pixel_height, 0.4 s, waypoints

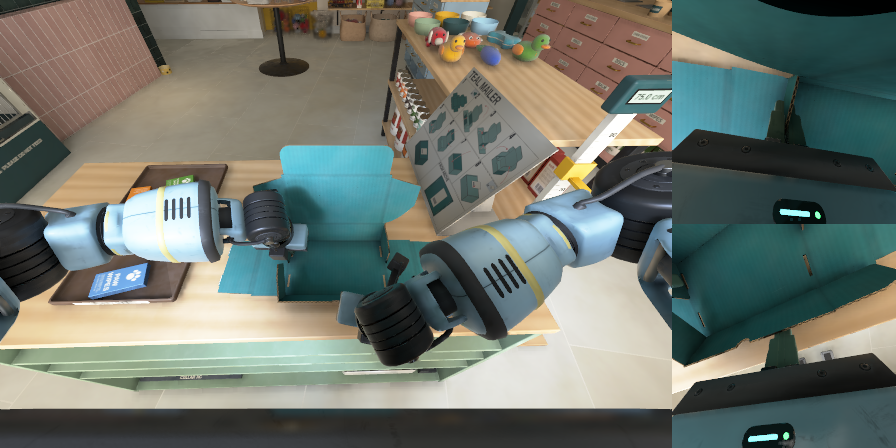R 53 489 188, -6 90 43, 98 14 -16, 0. L -115 513 346, 1 94 33, 100 0 -4, 2. Base. Head 0 50. Camera 539, 0 77 64, 100 0 0

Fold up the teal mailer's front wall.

R357292061490498511500 L289250021515502499498 B500500500 E501500
